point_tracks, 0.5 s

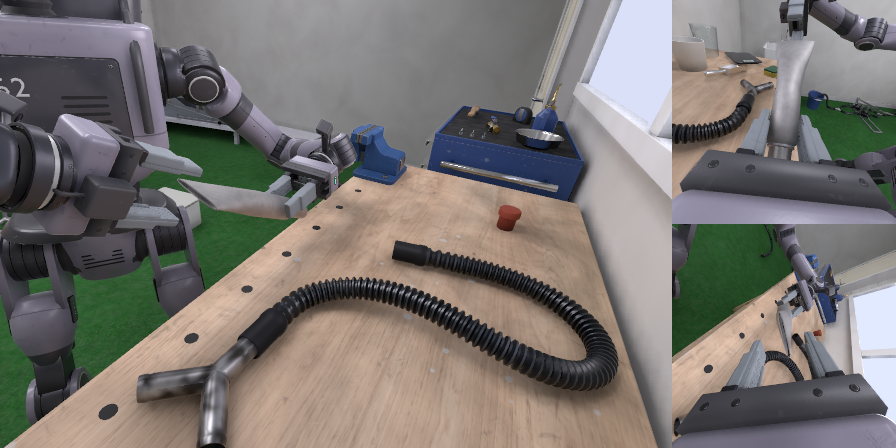R -186 -37 406, 41 4 91, 50 -85 -19, 56. L -96 -34 598, -50 56 -66, -87 -29 40, 39. Camera 389, 8 -87 -49
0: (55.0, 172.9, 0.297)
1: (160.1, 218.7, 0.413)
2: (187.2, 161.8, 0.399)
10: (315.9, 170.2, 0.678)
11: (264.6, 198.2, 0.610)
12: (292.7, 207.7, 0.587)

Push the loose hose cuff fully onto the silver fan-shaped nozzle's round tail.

0: (96.6, 177.3, 0.328)
1: (183.3, 219.2, 0.444)
2: (209.7, 166.8, 0.430)
10: (316.0, 170.5, 0.678)
11: (266.9, 198.9, 0.608)
12: (290.3, 207.0, 0.589)
